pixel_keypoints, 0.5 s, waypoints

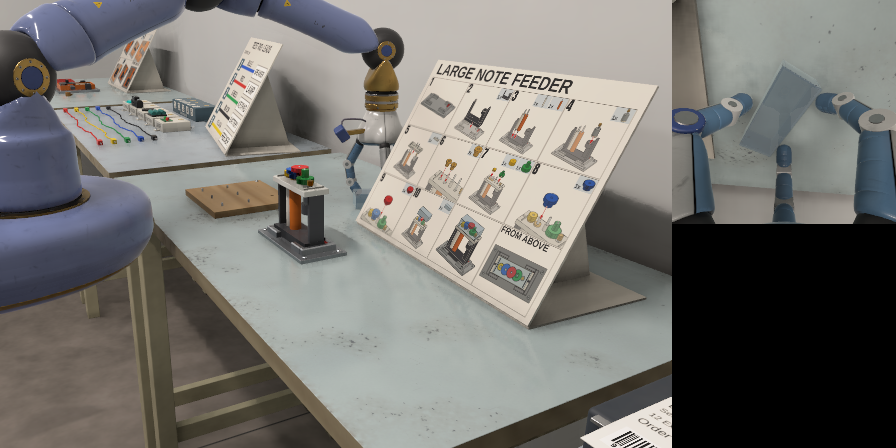R 81 -63 1182, 0 95 31, -12 -31 94, 70, tips 0 -43 147, 37 22 147, -37 21 147. Base. Camera 340, 1 -95 -32

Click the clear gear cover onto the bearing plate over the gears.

R544352500546457505539440495t500505500i495497500m505497500
